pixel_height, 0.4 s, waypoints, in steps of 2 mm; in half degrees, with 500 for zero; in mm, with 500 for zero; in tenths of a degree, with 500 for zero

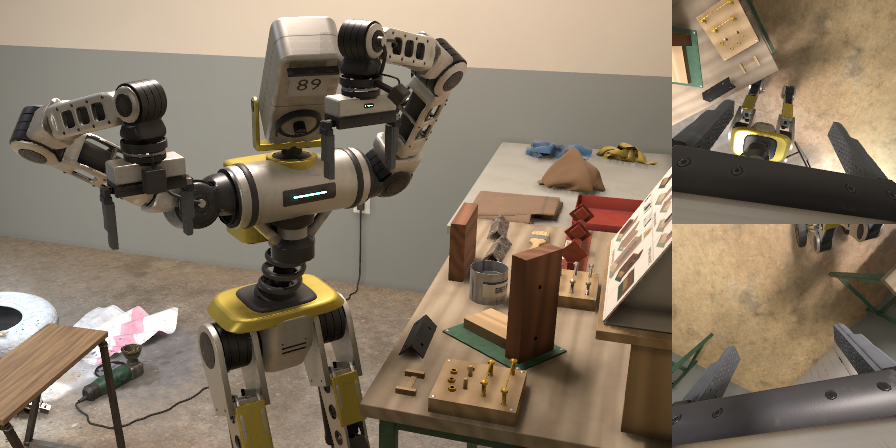R -291 447 1221, 0 100 0, 86 0 52, 110. L 39 373 1343, 0 100 0, -86 0 -52, 110. Base. Camera 1667, 0 33 94, 100 0 0

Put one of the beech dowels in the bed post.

R150232610500500500500 L360165647 B500500644
